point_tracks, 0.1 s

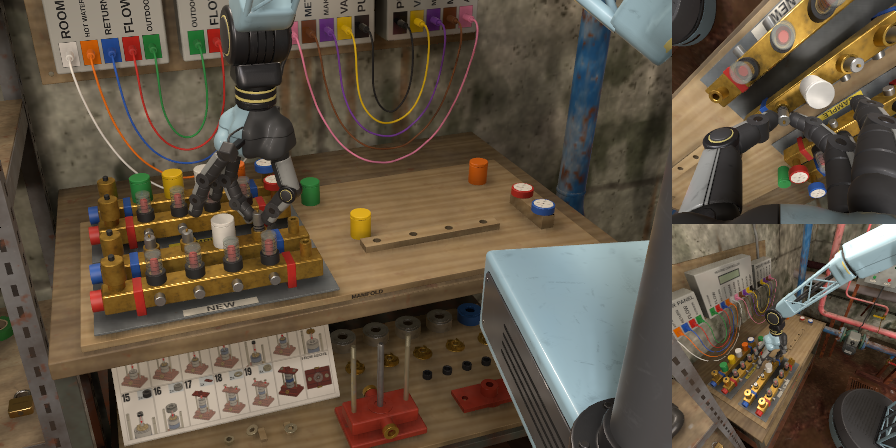R -122 -22 1130, -4 87 50, -92 -22 31, 12, tips 0 -19 175, 30 95 176, 0 16 178, -30 95 176. Camera 630, -2 -88 -48
0: (255.7, 138.3, 1.070)
1: (266.3, 211.2, 1.125)
2: (248.3, 207.0, 1.134)
3: (0.000, -0.019, 0.175)
4: (0.030, 0.095, 0.176)
5: (0.000, 0.016, 0.178)
6: (-0.030, 0.095, 0.176)

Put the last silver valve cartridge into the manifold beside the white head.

0: (255.8, 141.5, 1.072)
1: (262.9, 213.3, 1.129)
2: (251.6, 210.6, 1.135)
3: (0.000, -0.011, 0.172)
4: (0.030, 0.095, 0.177)
5: (0.000, 0.004, 0.173)
6: (-0.030, 0.094, 0.176)
